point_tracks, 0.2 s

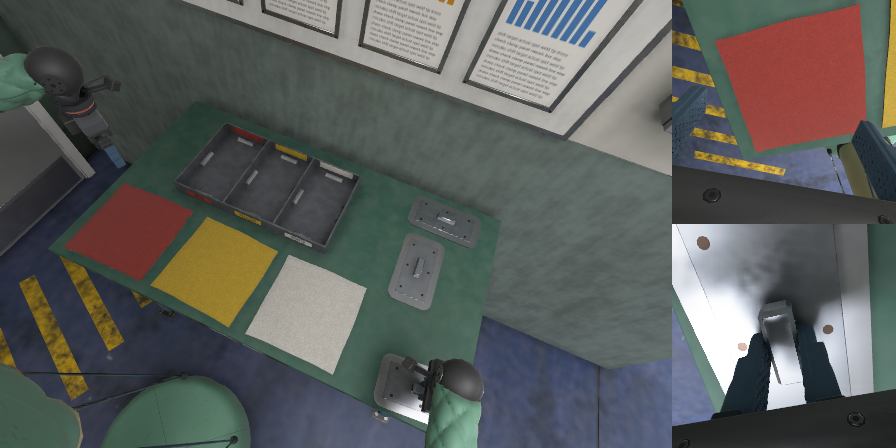R 219 414 844, -10 50 86, 31 -81 51, 22. L -556 -187 829, -10 50 86, 66 68 -32, 110. Base. Camera 1735, 10 -50 -86
0: (441.4, 385.9, 0.741)
1: (422.0, 399.3, 0.833)
2: (424.9, 381.6, 0.854)
10: (79.9, 107.0, 0.726)
11: (119.1, 162.7, 0.809)
12: (94.9, 130.3, 0.850)
base: (0.000, 0.000, 0.000)

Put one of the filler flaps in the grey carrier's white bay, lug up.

0: (445.8, 382.5, 0.718)
1: (426.0, 392.1, 0.815)
2: (427.5, 383.0, 0.826)
